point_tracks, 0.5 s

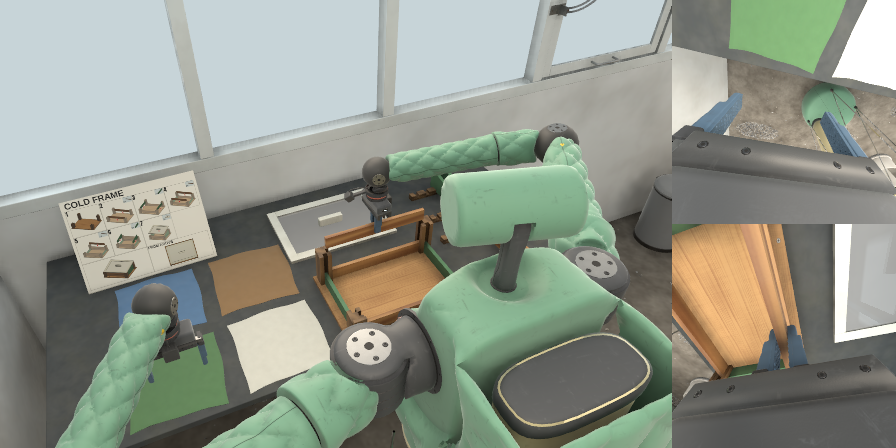R 125 10 1663, 3 77 63, -39 -58 72, 12. L -359 325 1200, 3 77 63, 92 -27 28, 110. Base. Camera 1235, -3 -77 -63
0: (375.6, 195.4, 1.587)
1: (377.2, 229.1, 1.652)
2: (372.7, 223.2, 1.675)
10: (164.3, 332.2, 1.124)
11: (205.1, 356.6, 1.218)
12: (147.4, 376.2, 1.181)
base: (0.000, 0.000, 0.000)

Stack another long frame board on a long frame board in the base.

0: (375.9, 197.2, 1.591)
1: (376.6, 229.7, 1.660)
2: (373.8, 225.9, 1.674)
10: (164.2, 332.3, 1.124)
11: (205.0, 356.6, 1.218)
12: (147.3, 376.3, 1.181)
